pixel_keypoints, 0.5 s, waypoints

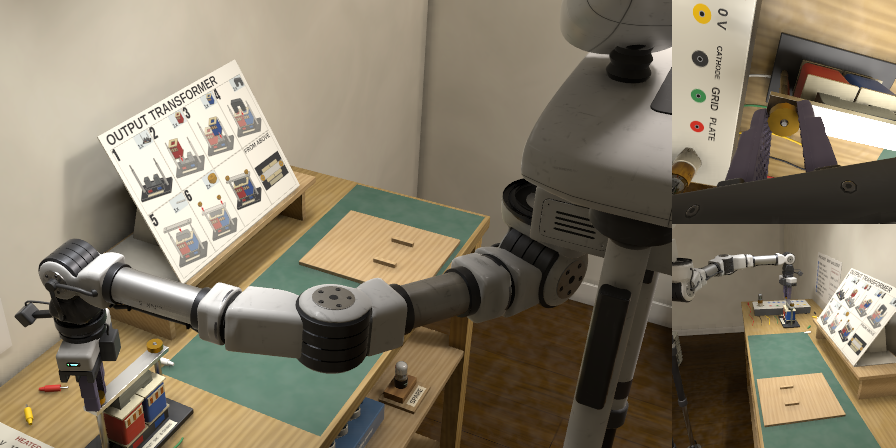R -353 251 1253, 0 85 52, 1 -52 85, 23. Base. Camera 1016, 0 -85 -52

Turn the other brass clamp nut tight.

R249656501253774496269732505 B500500500
